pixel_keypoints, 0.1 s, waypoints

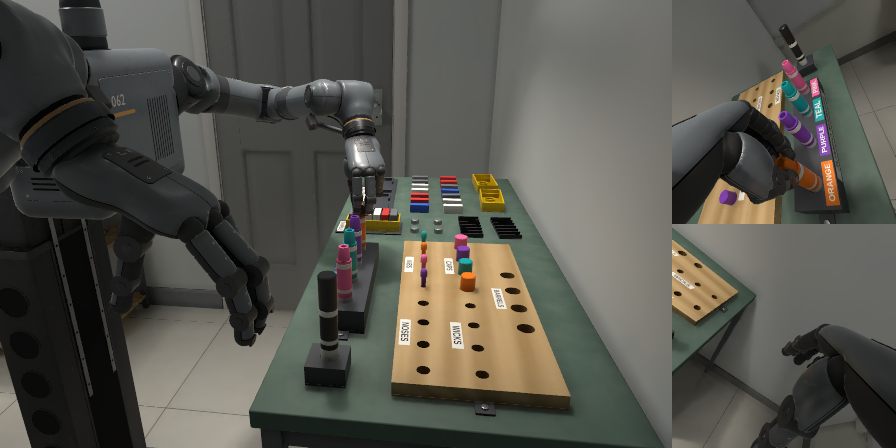R -119 64 410, 3 94 34, 99 3 -17, 96, tips 17 -13 122, 29 106 123, 6 107 125, -18 107 121. L 44 -31 980, 1 95 33, -22 -32 92, 9, tips 17 -33 123, 25 -59 124, 6 -58 123, -14 -43 57. Base. Camera 412, -3 -94 -34

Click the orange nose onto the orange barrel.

R333401499289612499423625499 L522396507520485503523489511t502482493i499509497m500509496r500500500 B500500500
